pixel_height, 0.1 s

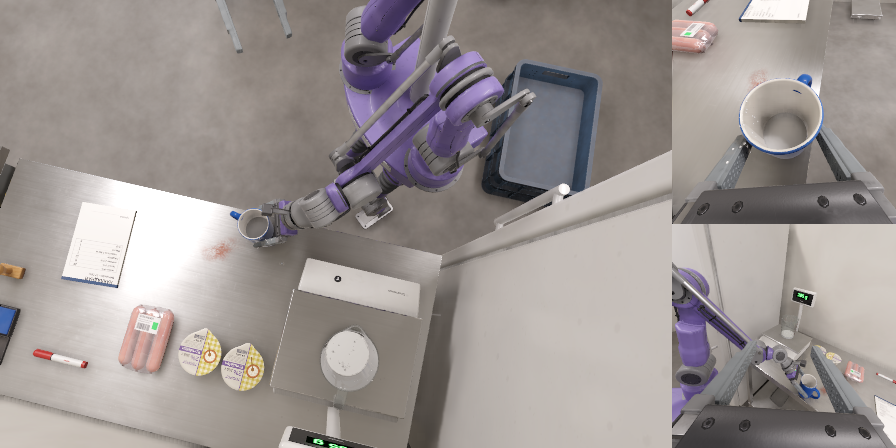R -127 683 463, 34 24 -91, -93 -3 -35, 80. L -200 1101 195, -70 71 -6, -9 0 100, 77. Camera 1141, 0 98 18, 100 0 0

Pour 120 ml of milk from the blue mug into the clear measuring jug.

R261037457 L256227039500500500503
